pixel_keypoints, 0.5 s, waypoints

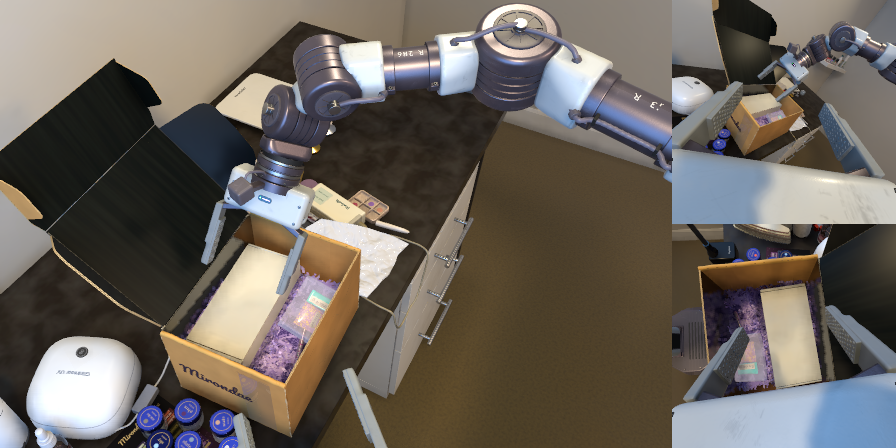R -127 64 857, -33 90 28, -93 -37 9, 104. L -37 179 593, -31 -67 68, 93 -38 5, 104. Camera 890, 0 -66 -75

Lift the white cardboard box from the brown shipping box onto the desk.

R428520564439649561368601564 L499904500520734500403808500
